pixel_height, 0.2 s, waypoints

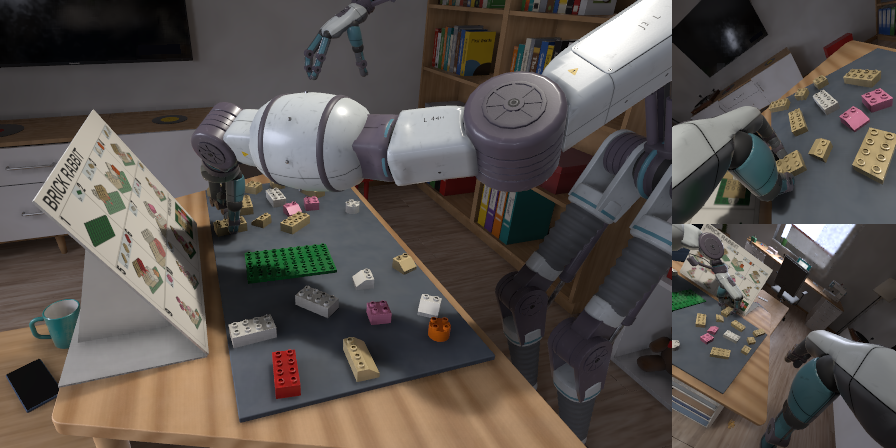R 9 204 1265, 0 100 0, -95 0 -32, 119, tips 21 -14 152, 30 130 154, 6 130 155. L -220 436 845, -1 100 3, 47 4 -88, 12, tips 21 -34 153, 23 -80 154, 9 -54 85. Camera 471, 0 47 88, 100 -1 0

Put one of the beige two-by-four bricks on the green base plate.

R338071266500500500500t500500500i500500500 L229219034500500500488t504472491i505526490m499500497
